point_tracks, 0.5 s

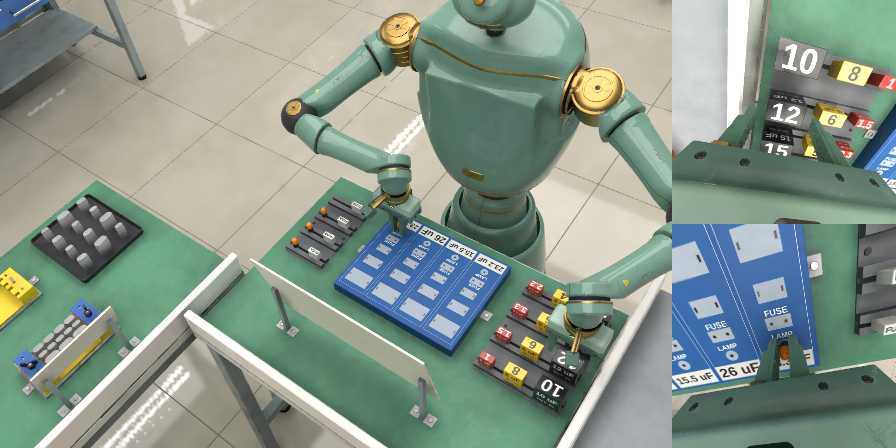R 158 10 1655, 13 64 76, -78 -41 47, 13. L 478 266 1334, 12 63 77, -78 -41 47, 73. Base. Camera 1333, -12 -63 -76
0: (395.2, 195.0, 1.564)
1: (403.4, 229.6, 1.647)
2: (392.5, 224.1, 1.663)
10: (580.2, 323.6, 1.242)
11: (549.1, 342.6, 1.355)
12: (592.6, 365.8, 1.312)
base: (0.000, 0.000, 0.000)

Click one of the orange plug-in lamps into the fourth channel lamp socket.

0: (395.1, 195.2, 1.564)
1: (405.3, 230.8, 1.645)
2: (390.4, 223.3, 1.666)
10: (579.8, 324.4, 1.242)
11: (548.7, 343.2, 1.355)
12: (592.2, 366.6, 1.312)
